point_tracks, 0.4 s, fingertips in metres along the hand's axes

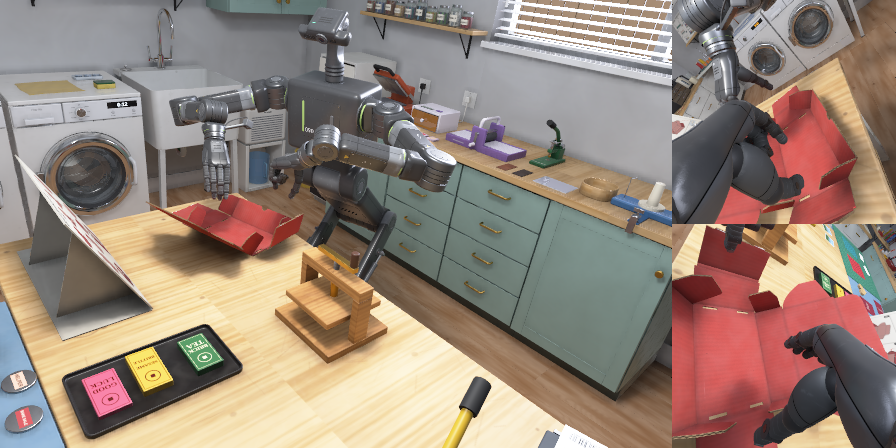R -340 -109 1468, -13 89 45, 33 46 -82, 96, tips 15 -12 123, 21 106 124, 4 106 125, -12 107 122, -27 102 104. L -149 -97 1410, -26 83 49, 80 47 -38, 27, tips 15 -18 124, 15 -75 125, 6 -44 74, -10 -40 66, -21 -39 59. Base. Camera 1522, 10 -88 -46
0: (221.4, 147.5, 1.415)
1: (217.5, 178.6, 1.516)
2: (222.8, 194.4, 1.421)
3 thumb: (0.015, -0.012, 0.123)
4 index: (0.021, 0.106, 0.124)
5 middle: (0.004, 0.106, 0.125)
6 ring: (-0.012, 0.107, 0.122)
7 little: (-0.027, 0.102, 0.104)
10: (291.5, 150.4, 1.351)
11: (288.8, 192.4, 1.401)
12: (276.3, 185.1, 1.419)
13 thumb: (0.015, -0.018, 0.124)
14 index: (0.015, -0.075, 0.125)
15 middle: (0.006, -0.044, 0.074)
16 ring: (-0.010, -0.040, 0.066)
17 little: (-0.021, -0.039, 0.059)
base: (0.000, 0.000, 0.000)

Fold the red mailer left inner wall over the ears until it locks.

0: (213.4, 149.0, 1.402)
1: (221.0, 179.3, 1.511)
2: (207.0, 195.7, 1.411)
3 thumb: (0.015, -0.013, 0.123)
4 index: (0.021, 0.105, 0.124)
5 middle: (0.004, 0.107, 0.125)
6 ring: (-0.012, 0.106, 0.121)
7 little: (-0.028, 0.104, 0.102)
10: (286.2, 151.7, 1.400)
11: (286.5, 193.4, 1.442)
12: (273.8, 187.4, 1.462)
13 thumb: (0.015, -0.017, 0.125)
14 index: (0.015, -0.077, 0.125)
16 ring: (-0.010, -0.040, 0.067)
17 little: (-0.021, -0.039, 0.060)
